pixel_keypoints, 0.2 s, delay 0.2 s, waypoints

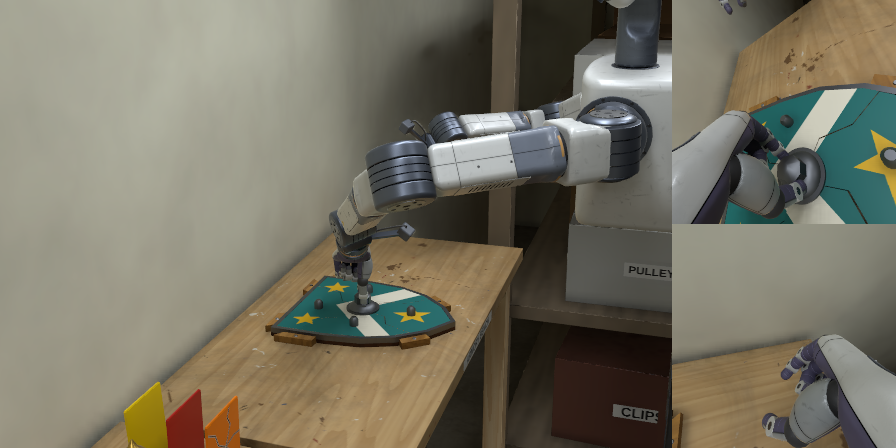R 109 -55 2082, -38 93 5, -54 -26 80, 28, tips 15 17 124, 15 76 125, 7 44 74, -10 40 66, -21 39 60. L 51 146 1824, 2 94 34, -1 34 -94, 16, tips 20 -25 124, 14 -67 126, 6 -45 63, -10 -43 56, -22 -41 51. Camera 791, -3 -94 -33

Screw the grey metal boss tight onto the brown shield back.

R565392500553468499539459502t500500500i500500500m500499499r500500500l500500500 L524521500526607501525599498t501502500i500498500m500500500r500500500l500500500
